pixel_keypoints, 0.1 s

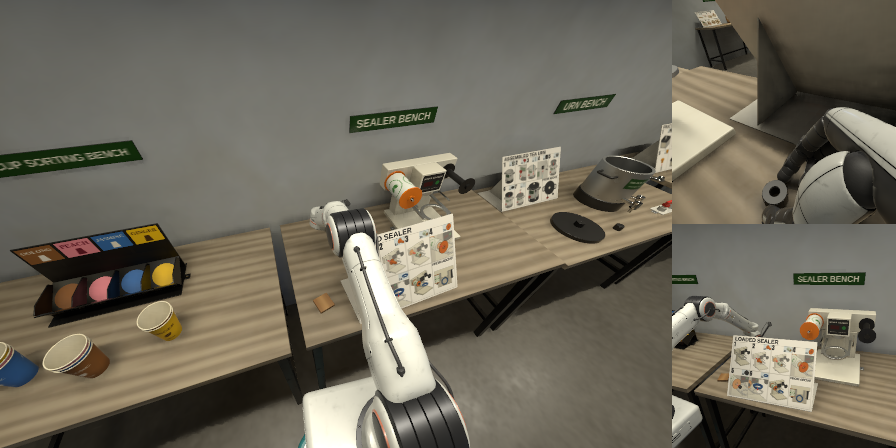R 166 109 1079, 51 30 81, 61 53 -58, 18, tips 22 38 177, 22 93 178, 9 62 105, -14 57 94, -30 55 84. Base. Camera 829, 0 -74 -67

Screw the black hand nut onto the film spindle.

R525525500534532496538537504t500507498i501493498m500499497r500500497l500500497 B500500500
